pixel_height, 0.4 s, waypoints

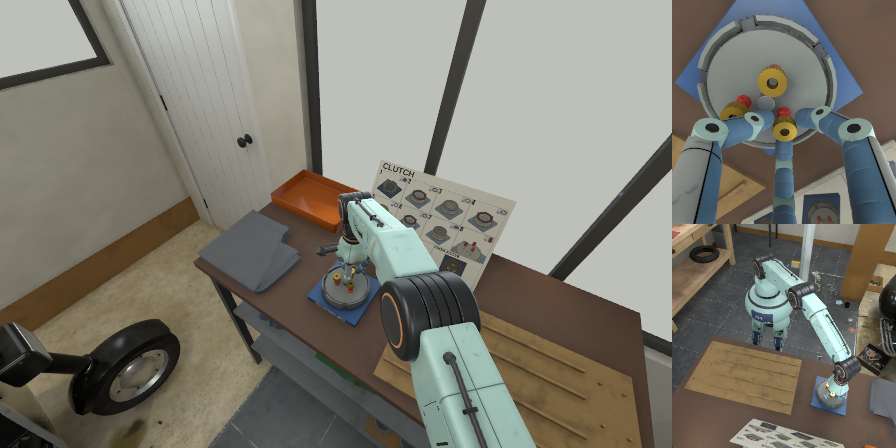R 46 693 512, 0 100 0, 27 0 96, 24, tips 0 -20 147, 18 10 147, -17 10 147. Base. Camera 776, 0 70 72, 100 0 0

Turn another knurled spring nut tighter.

R350270083500500500480t500510496i487492494m514492493 B500500500
